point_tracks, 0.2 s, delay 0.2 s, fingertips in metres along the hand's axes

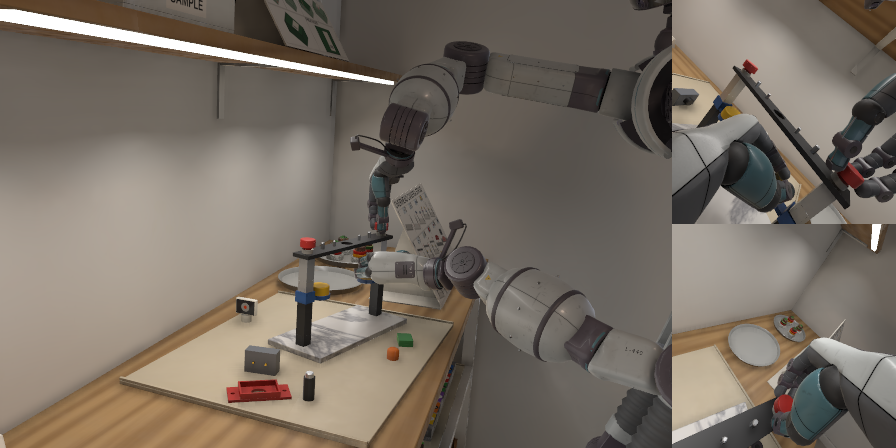R 101 -2 1447, -4 98 19, -5 -19 98, 22, tips 21 36 153, 34 76 154, 9 81 154. L 76 92 1423, -36 8 93, 93 -1 36, 0, tips 21 -46 153, 24 -71 155, 8 -54 93. Base. Camera 1327, 5 -98 -19
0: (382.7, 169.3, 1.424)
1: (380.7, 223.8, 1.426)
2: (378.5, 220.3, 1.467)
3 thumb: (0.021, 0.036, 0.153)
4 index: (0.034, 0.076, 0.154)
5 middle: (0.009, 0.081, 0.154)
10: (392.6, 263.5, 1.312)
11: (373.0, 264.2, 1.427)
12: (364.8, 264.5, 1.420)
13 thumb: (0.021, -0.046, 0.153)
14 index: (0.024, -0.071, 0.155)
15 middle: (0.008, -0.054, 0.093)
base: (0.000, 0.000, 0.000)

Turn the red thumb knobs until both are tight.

0: (382.6, 169.9, 1.425)
1: (380.7, 224.6, 1.424)
2: (378.3, 220.8, 1.470)
3 thumb: (0.020, 0.034, 0.152)
4 index: (0.034, 0.080, 0.154)
5 middle: (0.009, 0.082, 0.154)
10: (392.7, 263.4, 1.312)
11: (373.1, 264.2, 1.427)
12: (364.9, 264.4, 1.420)
13 thumb: (0.022, -0.045, 0.153)
14 index: (0.025, -0.071, 0.155)
